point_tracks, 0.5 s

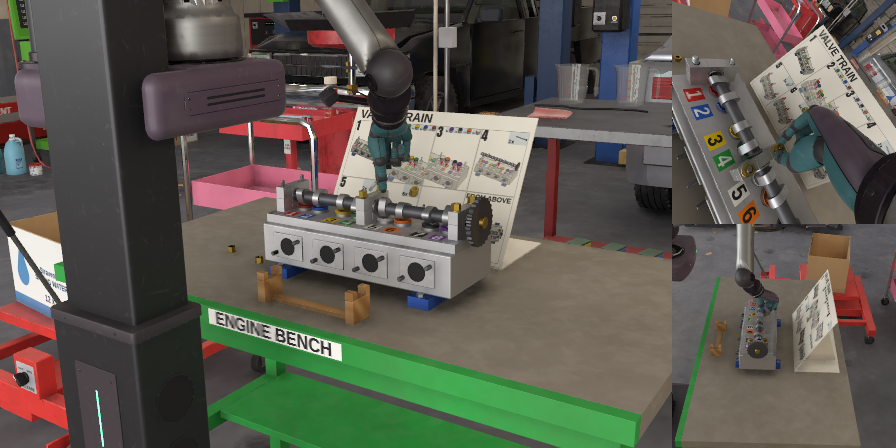R 82 -75 1468, 3 96 27, 5 -27 96, 2, tips 12 34 125, 16 58 125, 6 44 66, -10 40 58, -21 40 53. Base. Camera 499, -3 -96 -27
0: (379.3, 116.1, 1.436)
1: (380.2, 183.2, 1.458)
2: (380.1, 180.5, 1.478)
3: (0.012, 0.034, 0.125)
4: (0.016, 0.058, 0.125)
5: (0.006, 0.044, 0.066)
6: (-0.010, 0.040, 0.058)
7: (-0.021, 0.040, 0.053)
base: (0.000, 0.000, 0.000)

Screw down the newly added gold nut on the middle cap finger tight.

0: (378.9, 115.8, 1.435)
1: (375.1, 182.1, 1.464)
2: (385.4, 181.0, 1.469)
3: (0.020, 0.051, 0.119)
4: (0.018, 0.045, 0.120)
5: (0.006, 0.045, 0.063)
6: (-0.010, 0.042, 0.056)
7: (-0.021, 0.041, 0.052)
